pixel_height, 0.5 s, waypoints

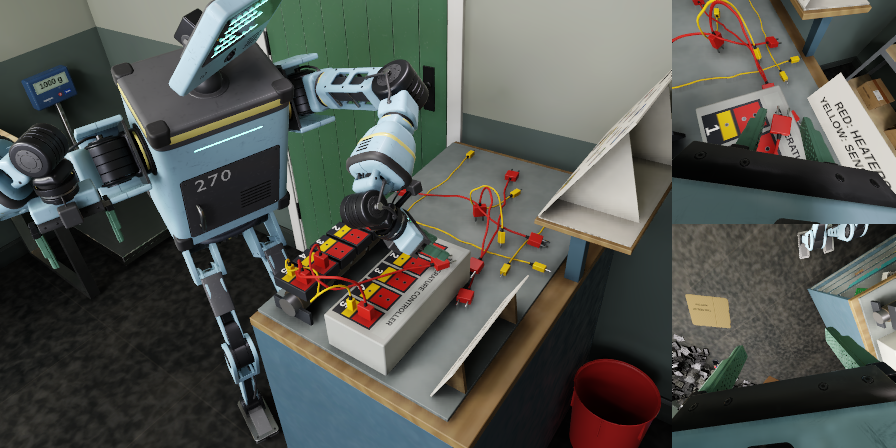R -536 626 823, 0 100 0, 85 0 52, 110. L 124 784 926, 68 70 22, 30 0 -95, 48. Base. Camera 936, -7 60 80, 99 11 0

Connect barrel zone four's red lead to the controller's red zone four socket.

R086247310 L436259118500499501500 B500500500
